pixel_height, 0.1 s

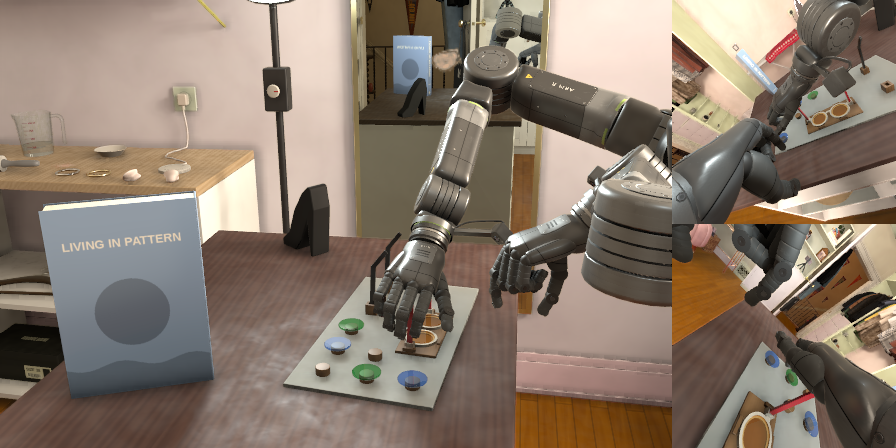R 94 494 931, -24 95 -21, -27 -27 -92, 0, tips 64 96 80, 23 81 105, 5 84 111, -13 78 106, -32 69 91. L 239 427 893, -17 98 1, 98 17 -7, 30, tips 15 -16 125, 15 -78 126, 7 -44 74, -9 -40 66, -21 -39 59. Camera 541, -1 32 95, 100 3 0

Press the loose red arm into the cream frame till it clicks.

R409345027500500500500t499500500i500500500m500500500r500501500l500500500 L521301114500500500501t500500500i500500500m500500500r500500500l501500499
